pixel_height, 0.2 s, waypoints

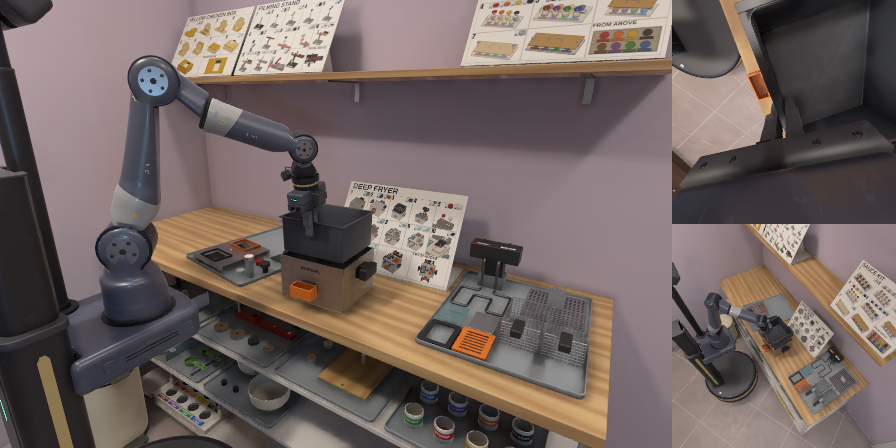R -65 339 988, 8 99 11, 51 -14 85, 7. Base. Camera 563, 0 31 95, 100 0 0

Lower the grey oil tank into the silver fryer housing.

R310240194500500501493 B500500500
